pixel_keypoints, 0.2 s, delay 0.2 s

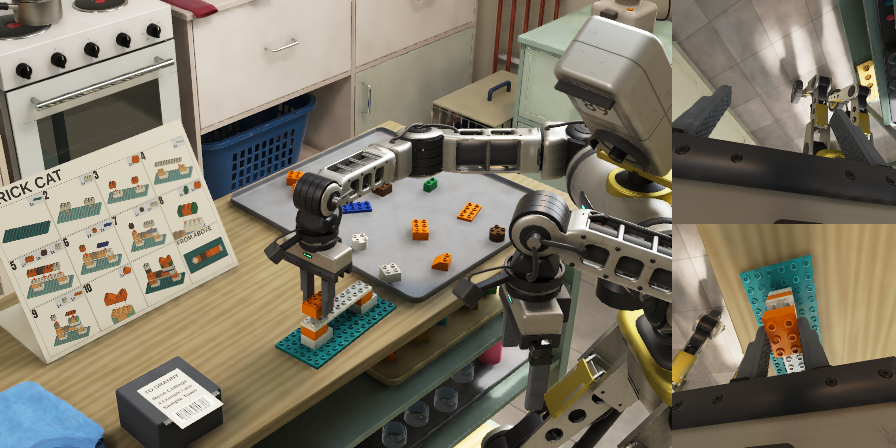R -30 132 1690, 0 85 52, -77 -33 54, 30. L 230 178 1237, 0 85 52, -9 -52 85, 110. Base. Camera 1081, 0 -85 -52

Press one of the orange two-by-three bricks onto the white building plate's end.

R480530501485623505476616496 L693594500 B500500500
